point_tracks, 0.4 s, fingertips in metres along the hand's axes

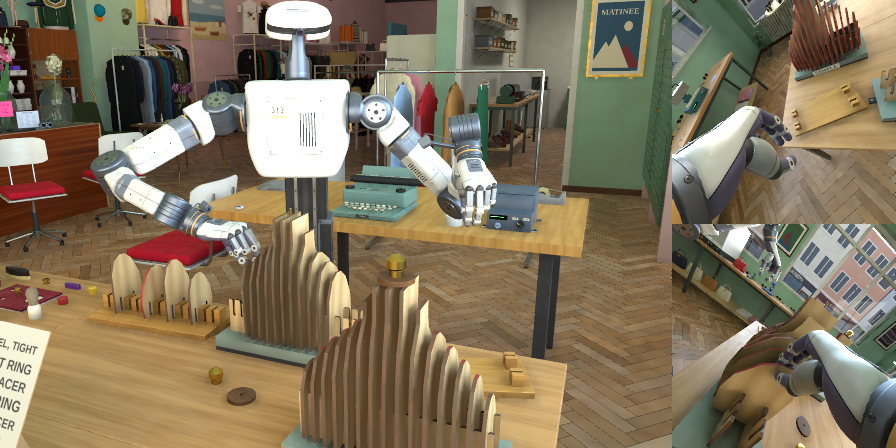R -196 91 1381, 49 87 9, 81 -42 -40, 3, tips 15 41 123, 22 60 126, 3 58 125, -10 40 67, -22 39 60. L 307 -13 1377, 1 97 26, -11 -26 96, 23, tips 15 -28 124, 23 -66 126, 6 -66 125, -10 -40 66, -22 -39 60. Base. Camera 637, -1 -97 -26
0: (223.9, 217.3, 1.370)
1: (246.6, 264.1, 1.385)
2: (254.1, 260.1, 1.376)
3 thumb: (0.015, 0.041, 0.123)
4 index: (0.022, 0.060, 0.126)
5 middle: (0.003, 0.058, 0.125)
6 ring: (-0.010, 0.040, 0.067)
7 little: (-0.022, 0.039, 0.060)
10: (469.9, 166.1, 1.346)
11: (464.6, 215.3, 1.398)
12: (470.5, 219.8, 1.357)
13 thumb: (0.015, -0.028, 0.124)
14 index: (0.023, -0.066, 0.126)
15 middle: (0.006, -0.066, 0.125)
16 ring: (-0.010, -0.040, 0.066)
17 little: (-0.022, -0.039, 0.060)
base: (0.000, 0.000, 0.000)

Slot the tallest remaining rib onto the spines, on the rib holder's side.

0: (222.8, 210.2, 1.367)
1: (244.6, 257.6, 1.383)
2: (253.9, 252.7, 1.372)
3 thumb: (0.015, 0.038, 0.124)
4 index: (0.022, 0.062, 0.126)
5 middle: (0.003, 0.060, 0.125)
7 little: (-0.021, 0.039, 0.059)
10: (469.9, 166.1, 1.346)
11: (464.5, 215.2, 1.398)
12: (470.5, 219.8, 1.357)
13 thumb: (0.015, -0.027, 0.125)
16 ring: (-0.010, -0.040, 0.067)
17 little: (-0.021, -0.039, 0.060)
